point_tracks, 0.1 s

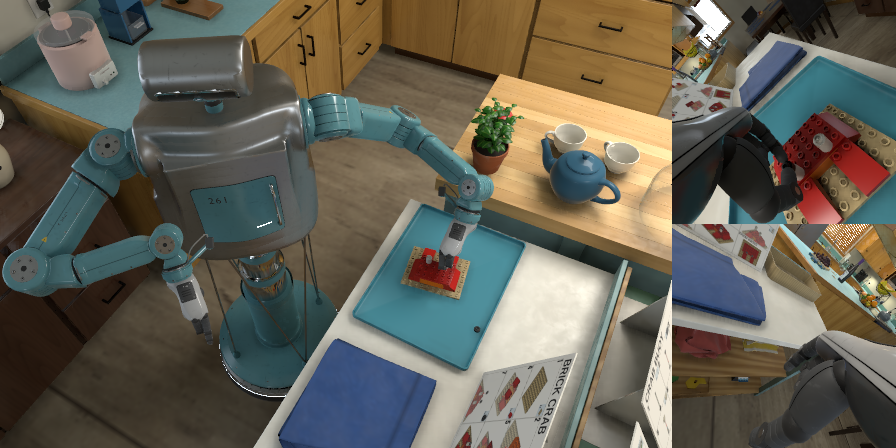R -302 228 1310, 6 63 78, 34 72 -60, 54, tips 15 0 124, 16 95 125, 6 43 74. L 294 103 1503, 4 65 76, 46 -69 56, 4, tips 18 -33 107, 18 -58 109, 7 -45 63. Base. Camera 2130, -6 -62 -78
0: (190.6, 294.6, 1.216)
1: (200.8, 309.0, 1.332)
2: (207.4, 335.5, 1.287)
3: (0.015, 0.000, 0.124)
4: (0.016, 0.095, 0.125)
5: (0.006, 0.043, 0.074)
10: (451.3, 233.3, 1.411)
11: (447.8, 258.6, 1.509)
12: (444.6, 265.2, 1.496)
13: (0.018, -0.033, 0.107)
14: (0.018, -0.058, 0.109)
15: (0.007, -0.045, 0.063)
base: (0.000, 0.000, 0.000)

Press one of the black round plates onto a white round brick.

0: (190.9, 294.7, 1.216)
1: (201.0, 308.9, 1.332)
2: (207.7, 335.7, 1.287)
3: (0.015, -0.001, 0.124)
10: (451.4, 233.6, 1.412)
11: (447.7, 258.9, 1.510)
12: (444.6, 265.3, 1.497)
13: (0.018, -0.032, 0.107)
15: (0.007, -0.045, 0.062)
